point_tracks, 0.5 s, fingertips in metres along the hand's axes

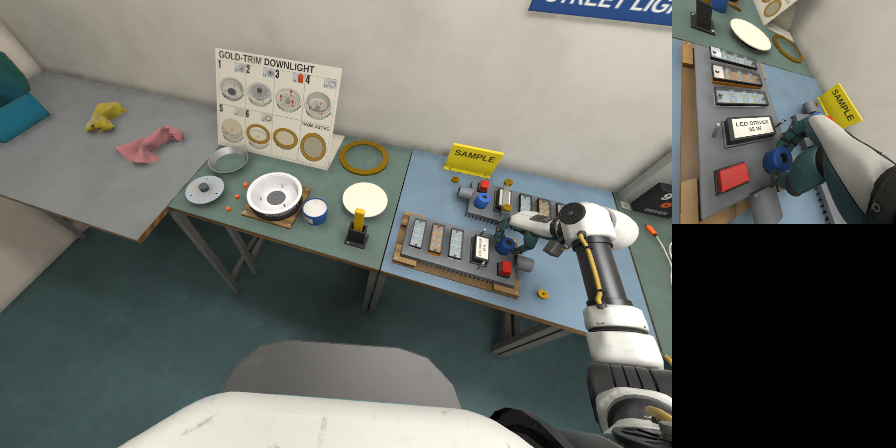R 467 53 747, 0 58 82, -46 -72 51, 30, tips 15 23 124, 24 69 125, 6 69 125, -10 42 56, -22 42 51. Base. Camera 709, 0 -57 -82
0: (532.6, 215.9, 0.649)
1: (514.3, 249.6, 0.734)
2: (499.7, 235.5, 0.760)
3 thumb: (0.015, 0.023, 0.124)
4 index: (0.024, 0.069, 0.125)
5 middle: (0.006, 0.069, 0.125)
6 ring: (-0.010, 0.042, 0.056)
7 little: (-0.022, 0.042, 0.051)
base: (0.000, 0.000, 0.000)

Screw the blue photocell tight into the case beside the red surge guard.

0: (532.6, 216.0, 0.649)
1: (509.2, 248.2, 0.736)
2: (504.8, 237.0, 0.757)
3 thumb: (0.017, 0.046, 0.118)
4 index: (0.022, 0.057, 0.122)
5 middle: (0.006, 0.057, 0.121)
7 little: (-0.021, 0.042, 0.051)
